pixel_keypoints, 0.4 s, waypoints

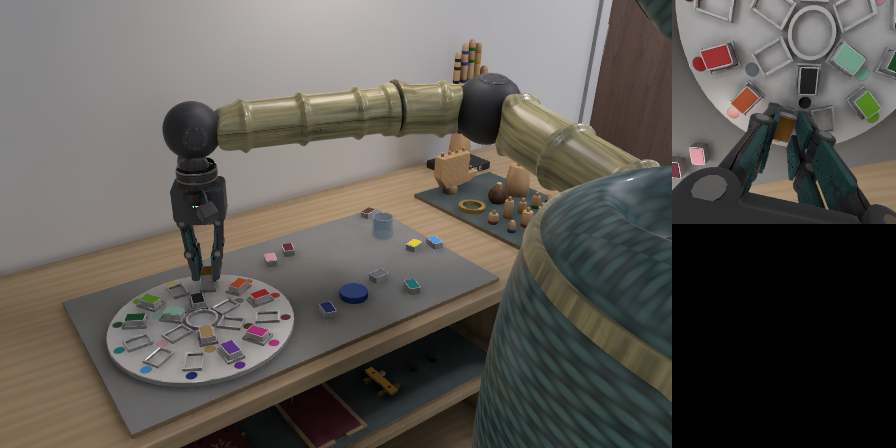R -216 66 1029, 0 90 44, -100 4 -7, 20. Camera 578, 0 -90 -44

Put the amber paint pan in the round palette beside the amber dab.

R365469506382565506361566506
